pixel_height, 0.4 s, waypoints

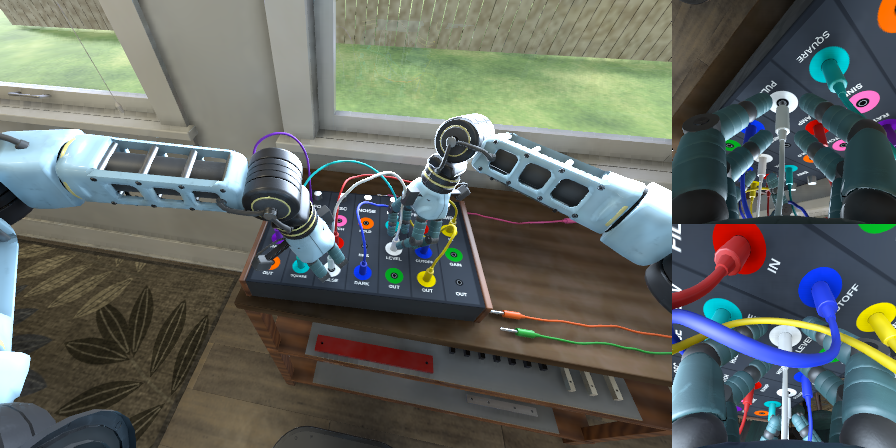R 139 438 358, -25 96 -9, 34 1 -94, 26, tips 19 -21 132, 19 22 132, -19 18 131, -19 -18 132. L -22 427 292, 23 96 17, -58 -1 81, 21, tips 18 20 131, 19 -17 131, -19 -18 131, -19 17 131. Base. Camera 536, 0 75 67, 100 0 0

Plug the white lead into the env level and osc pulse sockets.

R403235097500500499474t500514495i500479492m500481492r500520492 L323259108500500500498t500497500i500499500m500500499r500500500 B500500500
